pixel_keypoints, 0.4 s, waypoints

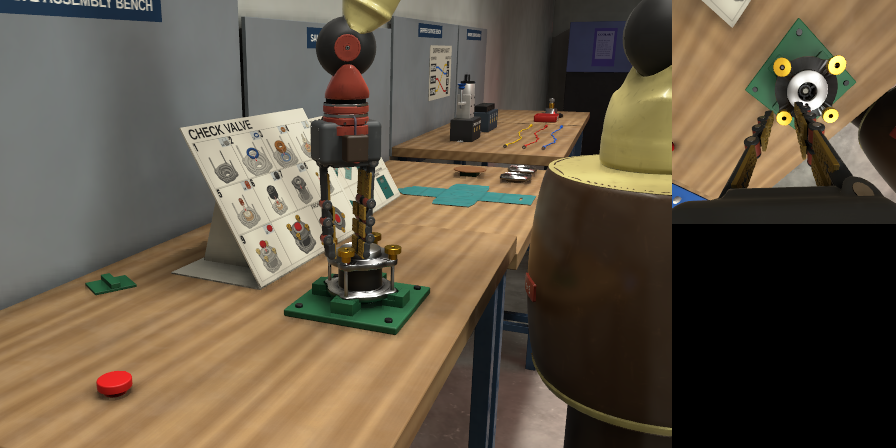R 14 28 955, 0 97 26, 94 -9 33, 34. Base. Camera 390, 0 -97 -26

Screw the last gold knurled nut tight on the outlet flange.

R509406500500533485516519515
